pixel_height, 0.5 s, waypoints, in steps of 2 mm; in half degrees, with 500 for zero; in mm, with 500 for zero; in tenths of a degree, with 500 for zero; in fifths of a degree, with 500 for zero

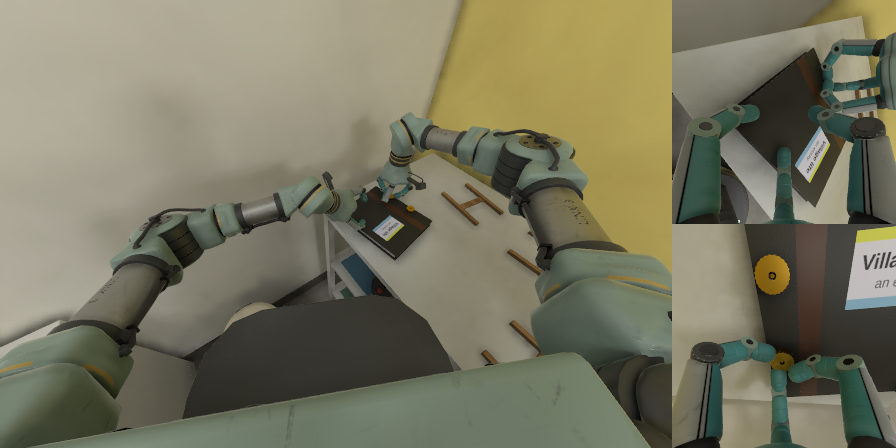R 182 538 545, 0 100 0, -99 0 -16, 20, tips 0 -19 131, -2 16 123, -19 4 130. L 64 511 467, 51 71 48, 52 -70 48, 64, tips 0 40 146, 35 -20 147, -35 -20 147. Base. Head -8 51. Camera 1340, 0 78 63, 100 0 0

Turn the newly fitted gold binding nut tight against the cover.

R389197401500500500514t500493501i522499508m496507501 L355211411499500501508t500500500i502493501m497493501 B500500500
